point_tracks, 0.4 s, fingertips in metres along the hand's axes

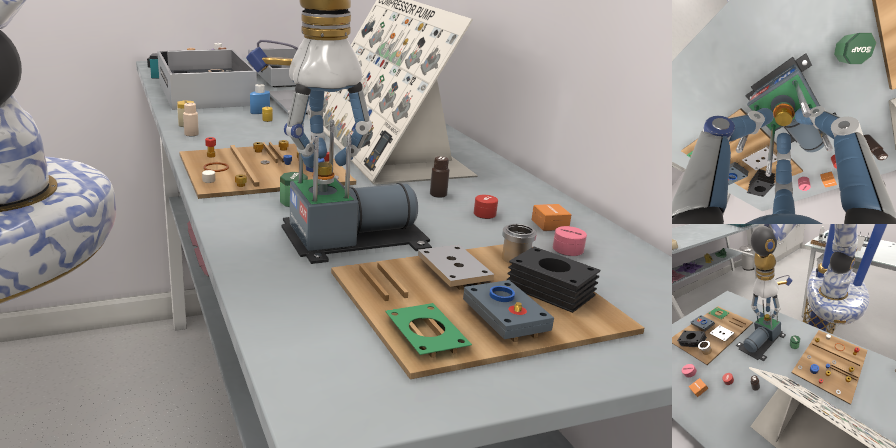R -15 -93 918, -2 91 41, 71 -28 65, 29, tips 0 -23 146, 20 12 147, -19 11 146. Base. Camera 406, 3 -92 -40
0: (324.7, 59.1, 0.870)
1: (309.8, 156.0, 0.902)
2: (336.9, 148.0, 0.934)
3 thumb: (0.000, -0.023, 0.146)
4 index: (0.020, 0.012, 0.147)
5 middle: (-0.019, 0.011, 0.146)
base: (0.000, 0.000, 0.000)

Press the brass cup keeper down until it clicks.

0: (324.2, 56.4, 0.869)
1: (310.8, 153.0, 0.904)
2: (334.8, 146.1, 0.932)
3 thumb: (0.000, -0.019, 0.146)
4 index: (0.016, 0.009, 0.147)
5 middle: (-0.015, 0.009, 0.146)
